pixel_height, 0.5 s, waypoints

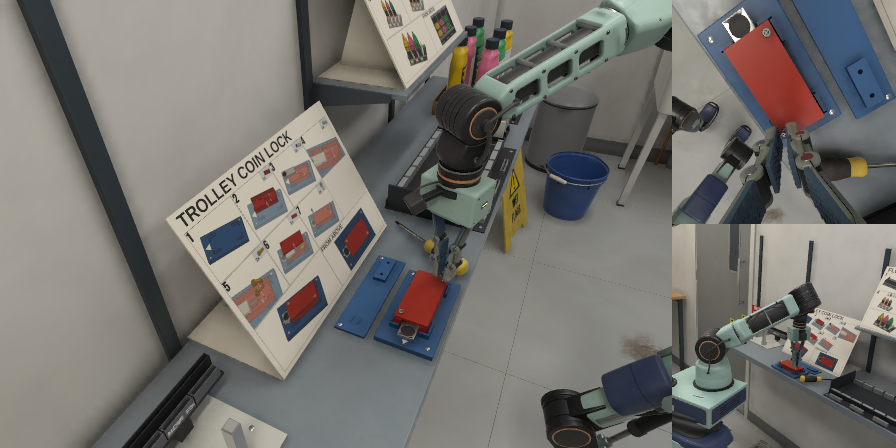R 170 546 579, 0 100 -1, -72 0 69, 8. Camera 615, -2 61 79, 100 3 0

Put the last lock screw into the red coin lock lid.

R443269062500500500492
